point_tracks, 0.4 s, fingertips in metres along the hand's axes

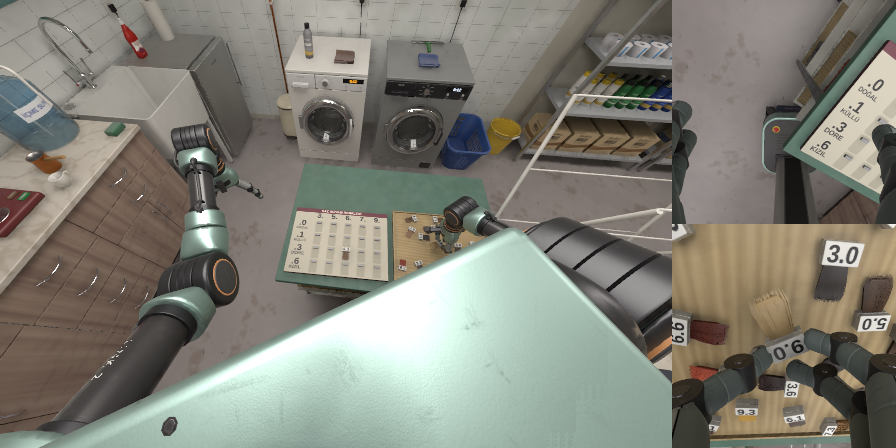R 402 70 847, 19 45 88, 0 -89 45, 15, tips 0 -17 144, 12 22 147, -12 9 143. L -314 -66 704, 0 50 87, 91 -35 20, 126, tips 0 75 145, 12 -74 147, -12 -74 147. Base. Head -24 60. Camera 830, 0 -50 -87
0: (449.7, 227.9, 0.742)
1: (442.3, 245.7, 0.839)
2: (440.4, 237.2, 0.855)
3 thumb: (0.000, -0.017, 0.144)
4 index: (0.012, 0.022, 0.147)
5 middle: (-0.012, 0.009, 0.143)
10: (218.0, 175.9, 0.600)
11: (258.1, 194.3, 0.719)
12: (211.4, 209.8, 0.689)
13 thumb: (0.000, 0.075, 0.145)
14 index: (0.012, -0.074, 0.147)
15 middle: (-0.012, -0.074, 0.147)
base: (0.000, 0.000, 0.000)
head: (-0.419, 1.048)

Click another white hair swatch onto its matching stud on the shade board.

0: (421.1, 216.9, 0.746)
1: (416.1, 231.8, 0.852)
2: (412.3, 227.2, 0.861)
3 thumb: (0.000, -0.015, 0.143)
4 index: (0.012, 0.012, 0.144)
5 middle: (-0.012, 0.015, 0.144)
10: (217.8, 175.9, 0.601)
11: (257.9, 194.3, 0.719)
12: (211.3, 209.9, 0.690)
